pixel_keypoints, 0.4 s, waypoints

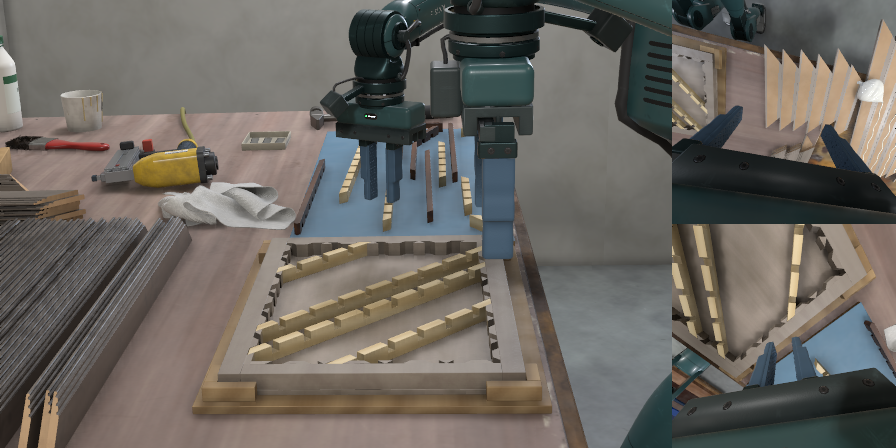R 61 -44 1493, 3 95 31, -85 -14 52, 23. L 116 -7 828, 4 95 31, -8 31 -95, 110. Base. Camera 516, -4 -95 -30

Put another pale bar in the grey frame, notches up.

R547283602563403605535402597 L656244500660528500650447500 B500500500
